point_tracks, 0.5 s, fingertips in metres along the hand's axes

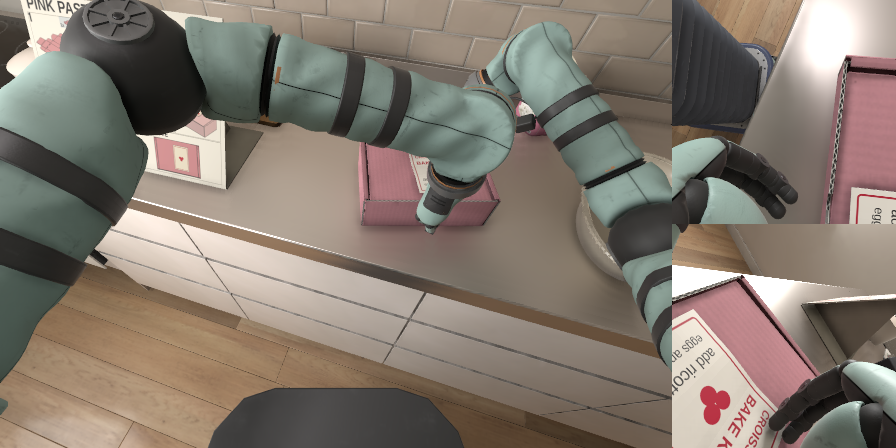R 179 -144 587, -1 48 87, -100 -4 2, 30, tips 13 18 104, 18 60 105, 3 61 105. L 167 -37 493, 46 -14 87, 36 -87 -33, 33, tips 13 -16 104, 18 -63 105, 4 -62 105. Base. Head 0 49. Camera 489, 0 -57 -82
0: (450.1, 93.5, 0.482)
1: (442.4, 147.7, 0.587)
2: (415.8, 146.8, 0.588)
3 thumb: (0.013, 0.018, 0.104)
4 index: (0.018, 0.060, 0.105)
5 middle: (0.003, 0.061, 0.105)
10: (424.2, 207.1, 0.388)
11: (448.1, 184.4, 0.484)
12: (432.3, 214.4, 0.502)
13 thumb: (0.013, -0.016, 0.104)
14 index: (0.018, -0.063, 0.105)
15 middle: (0.004, -0.062, 0.105)
base: (0.000, 0.000, 0.000)
head: (0.001, 0.855)

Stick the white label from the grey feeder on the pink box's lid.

0: (448.7, 97.4, 0.489)
1: (442.8, 150.4, 0.593)
2: (414.8, 149.6, 0.594)
3 thumb: (0.013, 0.017, 0.105)
4 index: (0.018, 0.064, 0.106)
10: (421.8, 236.6, 0.371)
11: (449.7, 206.9, 0.465)
12: (432.8, 235.9, 0.484)
13 thumb: (0.013, -0.017, 0.104)
14 index: (0.018, -0.062, 0.105)
